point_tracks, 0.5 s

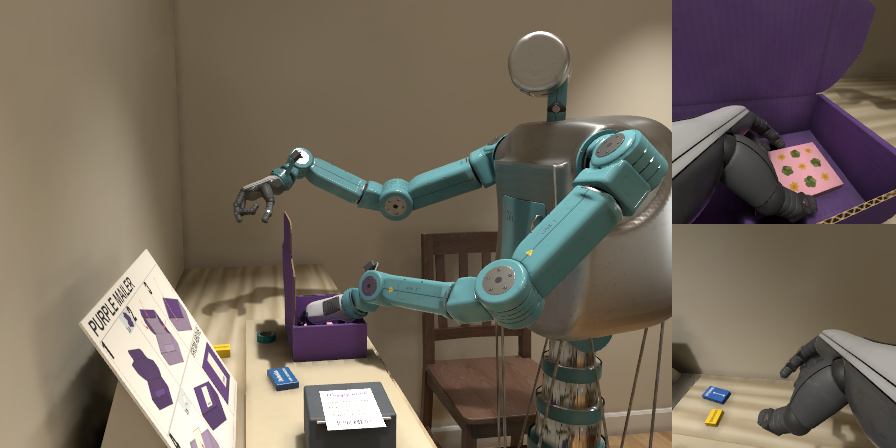R -207 -15 1427, -1 80 -59, -100 0 2, 30, tips 15 16 124, 15 78 125, 6 44 74. L -36 236 1315, -10 59 80, 99 -2 15, 47, tips 17 -4 124, 15 -89 125, 6 -45 62. Base. Camera 456, 0 -99 -15
0: (255.8, 180.0, 1.498)
1: (261.3, 217.0, 1.427)
2: (241.1, 217.0, 1.428)
3: (0.015, 0.016, 0.124)
4: (0.015, 0.078, 0.125)
5: (0.006, 0.044, 0.074)
10: (324.0, 301.3, 1.219)
11: (334.0, 326.1, 1.320)
12: (304.6, 327.6, 1.310)
13: (0.017, -0.004, 0.124)
14: (0.015, -0.089, 0.125)
15: (0.006, -0.045, 0.062)
base: (0.000, 0.000, 0.000)

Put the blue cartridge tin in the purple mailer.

0: (255.9, 180.0, 1.498)
1: (261.4, 217.0, 1.426)
2: (241.0, 217.0, 1.428)
3: (0.015, 0.015, 0.124)
5: (0.006, 0.043, 0.075)
10: (324.3, 274.5, 1.200)
11: (335.7, 301.8, 1.301)
12: (303.5, 303.3, 1.290)
13: (0.016, 0.000, 0.124)
14: (0.015, -0.093, 0.125)
15: (0.006, -0.044, 0.072)
